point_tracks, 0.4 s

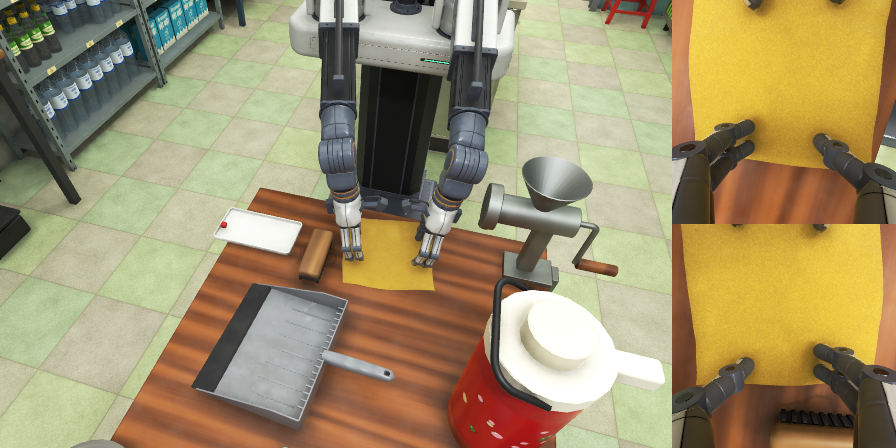R 46 43 1001, 17 70 69, -9 71 -70, 59, tips 0 -39 145, 12 38 147, -12 38 147. L 191 55 991, -21 68 70, 9 -70 71, 59, tips 0 38 145, 12 -37 147, -12 -38 147. Camera 1526, 1 -67 -74
0: (347.0, 203.0, 0.918)
1: (356.2, 229.2, 1.029)
2: (354.1, 254.9, 0.973)
3: (0.000, -0.039, 0.145)
4: (0.012, 0.038, 0.147)
5: (-0.012, 0.038, 0.147)
10: (439.4, 210.1, 0.907)
11: (418.6, 234.7, 1.019)
12: (420.3, 260.6, 0.963)
13: (0.000, 0.038, 0.145)
14: (0.012, -0.037, 0.147)
15: (-0.012, -0.038, 0.147)

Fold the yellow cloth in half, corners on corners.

0: (347.0, 203.9, 0.920)
1: (356.0, 231.5, 1.027)
2: (354.2, 254.0, 0.979)
3: (0.000, -0.031, 0.145)
4: (0.012, 0.030, 0.147)
5: (-0.012, 0.030, 0.147)
10: (439.0, 211.4, 0.910)
11: (418.5, 237.6, 1.018)
12: (420.0, 260.2, 0.969)
13: (0.000, 0.030, 0.146)
14: (0.012, -0.029, 0.147)
15: (-0.012, -0.030, 0.147)
